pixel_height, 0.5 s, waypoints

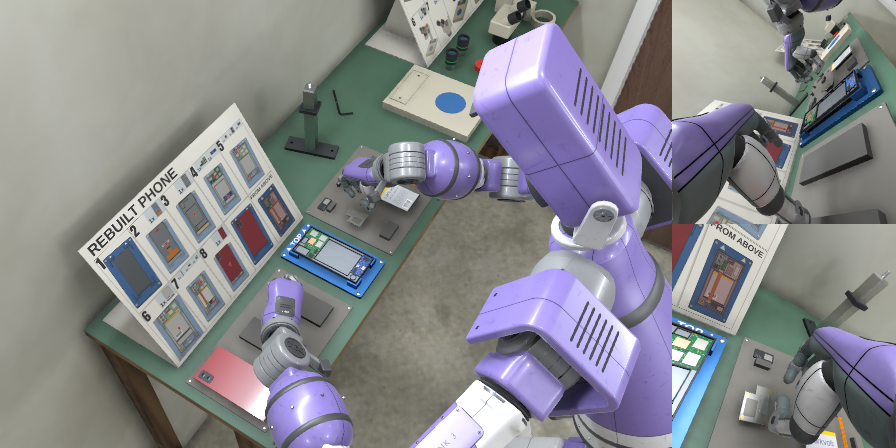R 53 1114 927, -1 100 1, -68 -1 74, 7, tips 18 31 106, 18 63 107, 6 43 74, -10 40 66. L -98 1100 665, -26 84 47, -18 44 -88, 55, tips 15 1 125, 15 -94 126, 6 -44 74, -10 -40 66. Base. Camera 1159, 0 79 61, 100 0 0

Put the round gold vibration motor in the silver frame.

R354155041501522500501t500500500i500500500m500500500r500500500 L280302058500500500499i500500500m500500500r500500500 B500500500
